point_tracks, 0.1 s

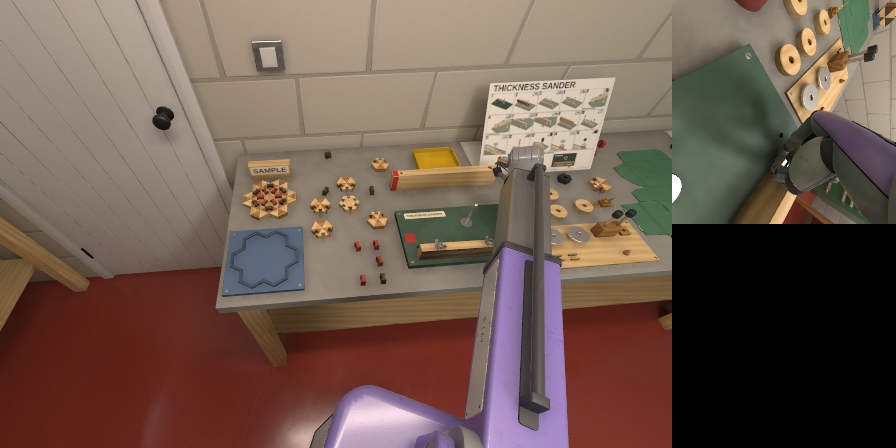R 505 34 895, -35 87 36, 92 25 30, 0, tips 15 36 122, 16 63 122, 7 32 69, -8 29 64, -17 31 56. Base. Camera 781, 0 -60 -80
0: (534.0, 197.7, 0.852)
1: (507.3, 234.1, 0.892)
2: (512.6, 235.7, 0.898)
3: (0.015, 0.036, 0.122)
4: (0.016, 0.063, 0.122)
5: (0.007, 0.032, 0.069)
6: (-0.008, 0.029, 0.064)
7: (-0.017, 0.031, 0.056)
base: (0.000, 0.000, 0.000)

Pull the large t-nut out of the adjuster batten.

0: (534.1, 197.9, 0.851)
1: (507.4, 234.4, 0.892)
2: (512.6, 236.0, 0.898)
3: (0.017, 0.048, 0.117)
4: (0.017, 0.053, 0.120)
5: (0.007, 0.033, 0.069)
6: (-0.008, 0.029, 0.063)
7: (-0.017, 0.031, 0.057)
